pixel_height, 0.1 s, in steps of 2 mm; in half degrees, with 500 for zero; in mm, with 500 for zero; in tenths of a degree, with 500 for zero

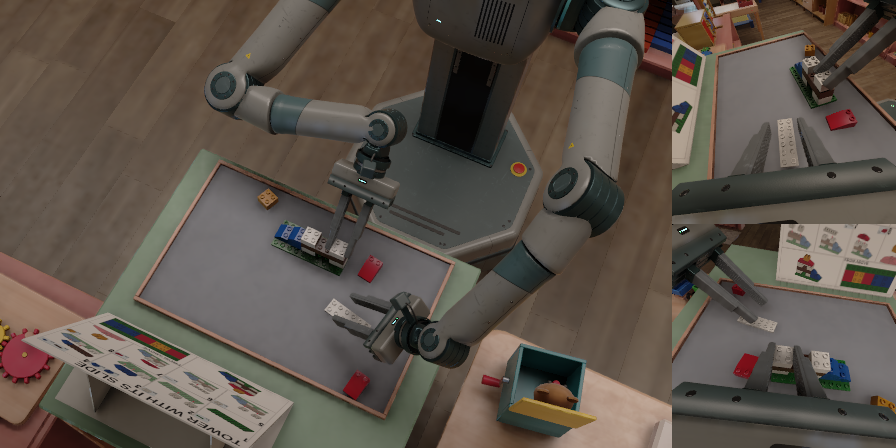R 26 1507 651, -32 68 -66, -90 0 44, 30. L 43 1526 524, -61 64 46, 60 0 80, 46. Base. Camera 2365, 1 91 42, 100 -1 0

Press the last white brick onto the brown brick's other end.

R338248424502500499470 L348309420 B500500500
